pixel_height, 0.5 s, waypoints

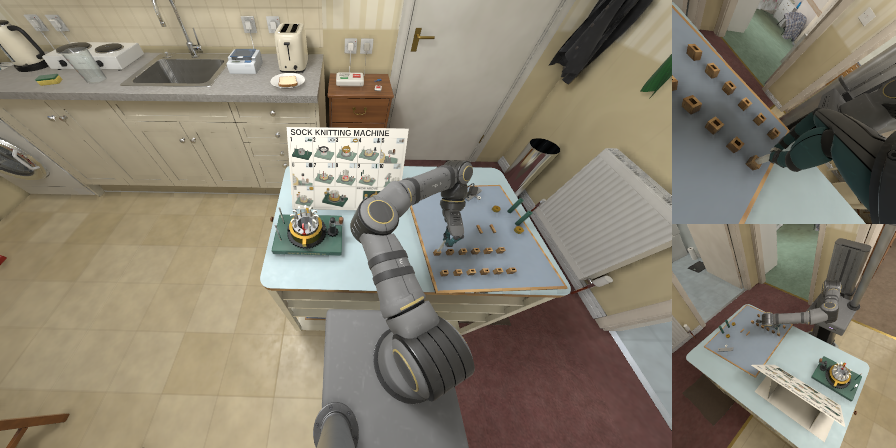R 350 606 371, 0 100 0, 5 0 -100, 0, tips 13 32 105, 14 45 106, 5 36 63. Base. Camera 697, 0 81 58, 100 0 0

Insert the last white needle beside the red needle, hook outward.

R448237109t500504499i501493498m500500496 B500500500
